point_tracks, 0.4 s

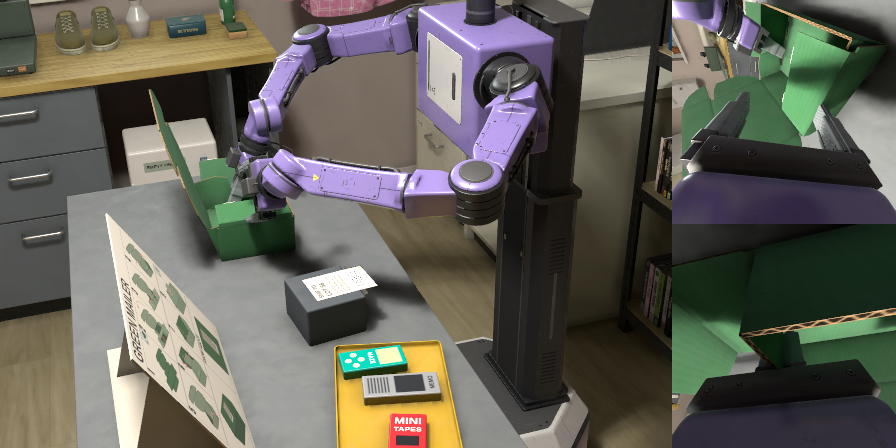R -231 -55 2049, -37 87 33, 27 44 -86, 6. L -170 -60 1803, -41 14 90, 16 98 -8, 91. Base. Camera 923, -5 -88 -47
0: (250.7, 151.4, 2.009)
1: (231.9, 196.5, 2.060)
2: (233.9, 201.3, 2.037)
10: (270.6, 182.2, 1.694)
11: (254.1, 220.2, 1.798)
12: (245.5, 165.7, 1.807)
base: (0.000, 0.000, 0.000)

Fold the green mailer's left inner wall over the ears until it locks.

0: (251.3, 159.6, 2.018)
1: (232.2, 204.3, 2.067)
2: (233.6, 208.1, 2.050)
10: (270.2, 199.6, 1.700)
11: (253.3, 229.8, 1.812)
12: (244.8, 173.3, 1.806)
